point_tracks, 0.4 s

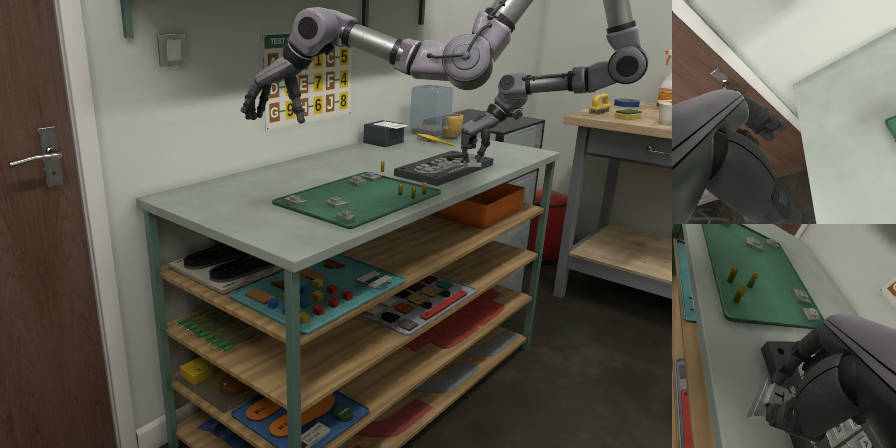R 415 -202 1860, -7 94 34, -99 -3 -10, 7, tips 14 31 124, 22 63 126, 5 44 67, -12 42 59, -27 39 54. L -131 -245 1382, -1 94 35, 89 17 -42, 96, tips 15 12 123, 26 -105 124, 5 -106 125, -16 -106 122, -40 -102 103. Base. Camera 1389, 1 -94 -35
0: (476.9, 117.4, 1.819)
1: (475.6, 156.9, 1.861)
2: (466.9, 156.5, 1.858)
3: (0.014, 0.031, 0.124)
4: (0.022, 0.063, 0.126)
5: (0.005, 0.044, 0.067)
6: (-0.012, 0.042, 0.059)
7: (-0.027, 0.039, 0.054)
10: (276.0, 60.1, 1.340)
11: (299.5, 117.2, 1.358)
12: (255.8, 112.4, 1.407)
13: (0.015, 0.012, 0.123)
14: (0.026, -0.105, 0.124)
15: (0.005, -0.106, 0.125)
16: (-0.016, -0.106, 0.122)
17: (-0.040, -0.102, 0.103)
base: (0.000, 0.000, 0.000)

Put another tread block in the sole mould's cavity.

0: (476.1, 115.6, 1.833)
1: (473.8, 154.8, 1.874)
2: (467.5, 154.6, 1.871)
3: (0.015, 0.038, 0.122)
4: (0.022, 0.056, 0.124)
5: (0.005, 0.044, 0.066)
7: (-0.027, 0.038, 0.054)
10: (275.9, 60.0, 1.340)
11: (299.4, 117.1, 1.357)
12: (255.7, 112.4, 1.406)
